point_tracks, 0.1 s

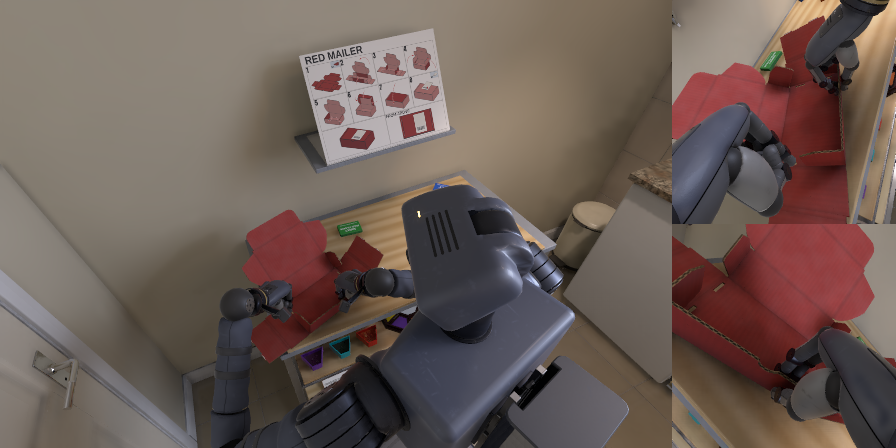R 31 228 1061, 2 68 73, -66 -54 52, 0, tips 15 39 124, 23 50 125, 5 50 125, -10 43 56, -22 42 51. L -130 234 962, 17 67 72, -36 72 -59, 0, tips 21 -44 80, 18 -48 125, 6 -44 74, -10 -40 66, -22 -39 59. Base. Camera 940, -7 -73 -69
0: (345.3, 275.8, 0.974)
1: (347.4, 300.8, 1.056)
2: (342.9, 296.5, 1.067)
3: (0.015, 0.039, 0.124)
4: (0.023, 0.050, 0.125)
5: (0.005, 0.050, 0.125)
6: (-0.010, 0.043, 0.056)
7: (-0.022, 0.042, 0.051)
10: (274.5, 284.5, 0.876)
11: (285.9, 311.8, 0.956)
12: (289.1, 305.4, 0.968)
13: (0.021, -0.044, 0.080)
14: (0.018, -0.048, 0.125)
15: (0.006, -0.044, 0.074)
16: (-0.010, -0.040, 0.066)
17: (-0.022, -0.039, 0.059)
base: (0.000, 0.000, 0.000)

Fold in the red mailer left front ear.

0: (344.6, 276.3, 0.980)
1: (347.4, 301.8, 1.061)
2: (342.9, 297.6, 1.072)
3: (0.019, 0.075, 0.104)
4: (0.019, 0.034, 0.116)
5: (0.005, 0.034, 0.115)
6: (-0.011, 0.042, 0.056)
7: (-0.021, 0.041, 0.052)
10: (264.3, 298.4, 0.880)
11: (286.1, 317.7, 0.967)
12: (289.6, 311.1, 0.974)
16: (-0.010, -0.040, 0.067)
17: (-0.022, -0.039, 0.060)
